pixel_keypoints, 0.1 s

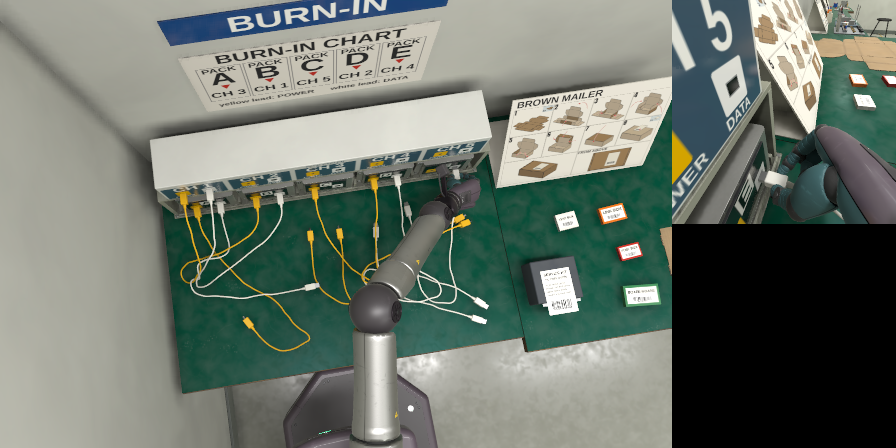R 326 -127 1568, -10 -41 91, 99 -11 6, 3, tips 14 34 124, 16 60 125, 7 45 63, -10 42 56, -22 42 51. Base. Camera 1581, 0 -19 -98

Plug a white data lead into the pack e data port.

R632450500616427500621427500t505526489i505474488m500499501r500501500l501499501 B500500500
